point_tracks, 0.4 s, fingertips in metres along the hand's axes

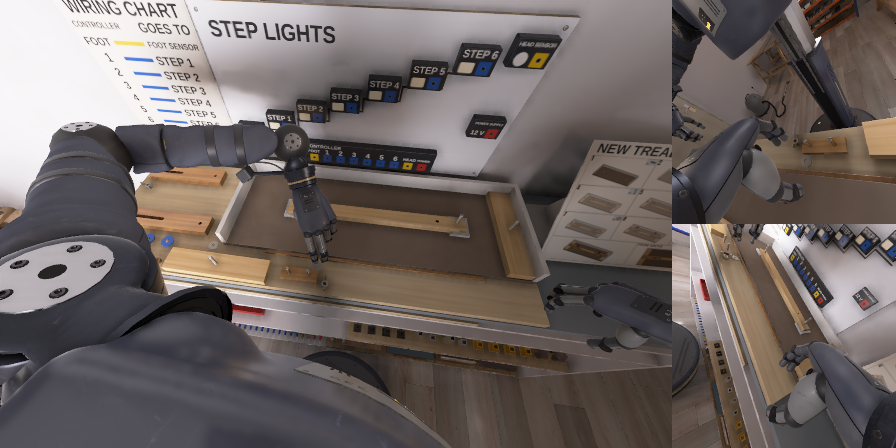R 434 182 452, 0 56 83, -53 -70 48, 60, tips 15 9 124, 24 84 125, 6 84 125, -10 40 66, -21 39 60. L -53 45 570, 5 63 77, -37 -71 60, 68, tips 15 -5 125, 24 -88 126, 6 -89 126, -10 -40 66, -21 -39 60. Base. Head 26 56. Camera 1469, 0 -56 -83
0: (639.7, 303.3, 0.353)
1: (595.6, 343.1, 0.433)
2: (552.2, 303.8, 0.471)
3 thumb: (0.015, 0.009, 0.124)
4 index: (0.024, 0.084, 0.125)
5 middle: (0.006, 0.084, 0.125)
6 ring: (-0.010, 0.040, 0.066)
7 little: (-0.021, 0.039, 0.060)
10: (304.2, 206.9, 0.477)
11: (305.9, 228.7, 0.596)
12: (318.2, 257.7, 0.543)
13 thumb: (0.015, -0.005, 0.125)
14 index: (0.024, -0.088, 0.126)
15 middle: (0.006, -0.089, 0.126)
16 ring: (-0.010, -0.040, 0.066)
17 little: (-0.021, -0.039, 0.060)
base: (0.000, 0.000, 0.000)
head: (0.455, 0.977)

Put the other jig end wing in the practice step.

0: (639.7, 303.5, 0.353)
1: (595.6, 343.2, 0.433)
2: (552.3, 303.9, 0.471)
5 middle: (0.006, 0.085, 0.125)
7 little: (-0.021, 0.039, 0.059)
10: (251.4, 213.9, 0.470)
11: (266.4, 231.6, 0.592)
12: (266.0, 264.4, 0.539)
head: (0.452, 0.978)
